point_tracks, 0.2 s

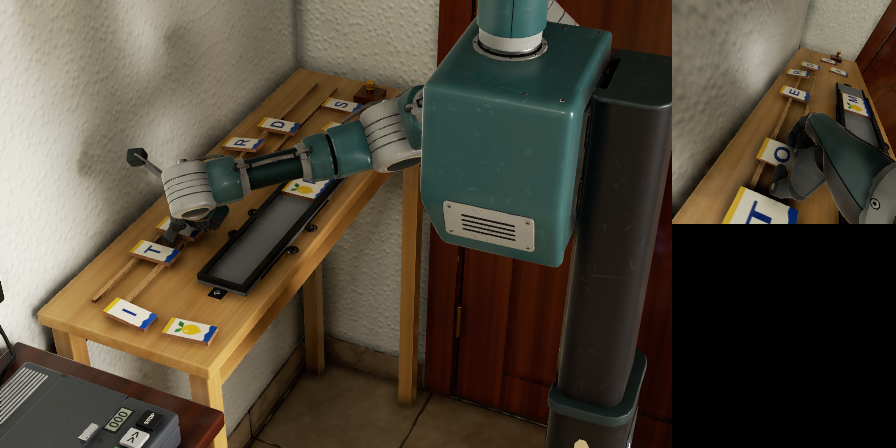R -259 10 1860, -38 63 67, 43 -52 74, 19, tips 17 22 106, 17 69 107, 6 43 72, -10 41 64, -21 39 58. Base. Camera 1082, -2 -82 -58
0: (201.1, 181.3, 1.779)
1: (172.9, 235.2, 1.845)
2: (185.4, 222.8, 1.874)
3: (0.017, 0.022, 0.106)
4: (0.017, 0.069, 0.107)
5: (0.006, 0.043, 0.072)
6: (-0.010, 0.041, 0.064)
7: (-0.021, 0.039, 0.058)
base: (0.000, 0.000, 0.000)

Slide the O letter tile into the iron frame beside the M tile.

0: (208.0, 171.8, 1.777)
1: (180.6, 222.8, 1.849)
2: (188.2, 215.4, 1.866)
3: (0.017, 0.026, 0.105)
4: (0.017, 0.064, 0.106)
5: (0.006, 0.043, 0.069)
6: (-0.010, 0.041, 0.061)
7: (-0.020, 0.039, 0.056)
